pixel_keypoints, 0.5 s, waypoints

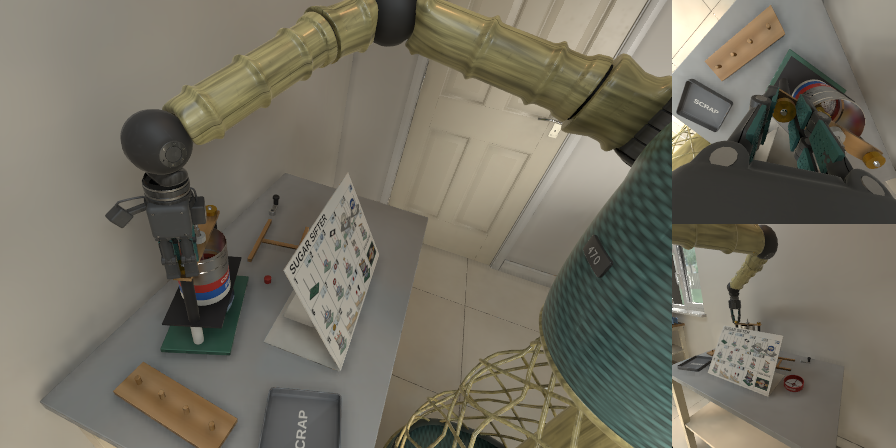R -276 68 595, -14 78 61, -29 -63 73, 25. Base. Camera 720, 14 -78 -61

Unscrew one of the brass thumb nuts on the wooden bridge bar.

R336473504347565507346543498 B500500500
